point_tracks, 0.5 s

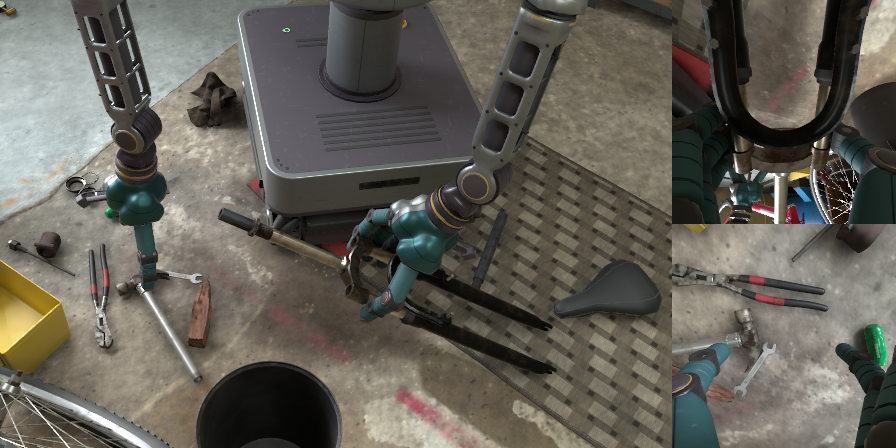R -458 51 1675, -20 68 71, -42 -71 57, 171, tips 0 -103 232, 37 164 207, 0 96 235, -37 164 207. L 70 111 1470, -52 54 66, -4 75 -66, 116, tips 0 77 232, 37 -66 234, 0 -67 234, -37 -74 234. Camera 1402, 7 -64 -76
0: (135.0, 208.9, 1.590)
1: (145.9, 276.7, 1.620)
2: (124.1, 215.8, 1.729)
3: (0.000, -0.103, 0.232)
4: (0.037, 0.164, 0.207)
5: (0.000, 0.096, 0.235)
6: (-0.037, 0.164, 0.207)
10: (404.8, 246.8, 1.391)
11: (369.6, 306.2, 1.425)
12: (370.0, 251.6, 1.515)
13: (0.000, 0.077, 0.232)
14: (0.037, -0.066, 0.234)
15: (0.000, -0.067, 0.234)
16: (-0.037, -0.074, 0.234)

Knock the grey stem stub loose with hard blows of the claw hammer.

0: (140.2, 207.6, 1.582)
1: (157.5, 268.0, 1.629)
2: (123.5, 222.6, 1.703)
3: (0.000, -0.089, 0.232)
5: (0.000, 0.074, 0.235)
10: (405.8, 245.4, 1.387)
11: (370.3, 301.5, 1.426)
12: (370.7, 252.7, 1.505)
13: (0.000, 0.058, 0.231)
14: (0.037, -0.058, 0.234)
15: (0.000, -0.058, 0.234)
16: (-0.037, -0.062, 0.234)
